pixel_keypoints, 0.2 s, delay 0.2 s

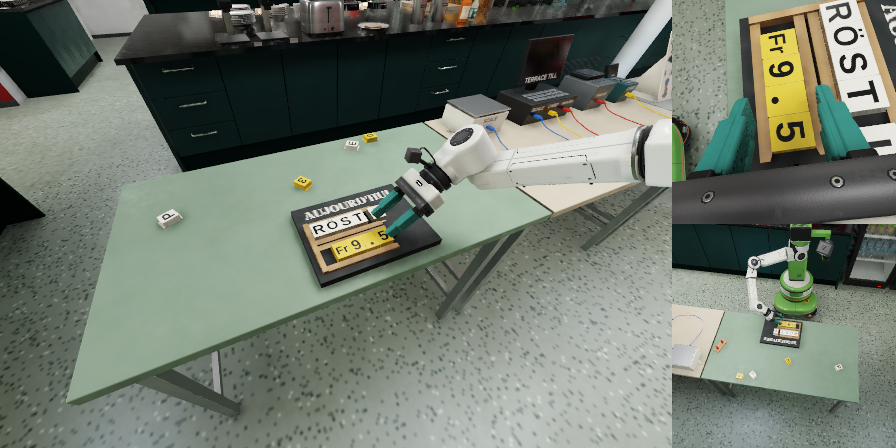R 110 -6 561, -71 65 27, -38 -68 63, 53. Base. Head -29 47. Camera 497, 0 -68 -73

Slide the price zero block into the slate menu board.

R591437493556509493540476493
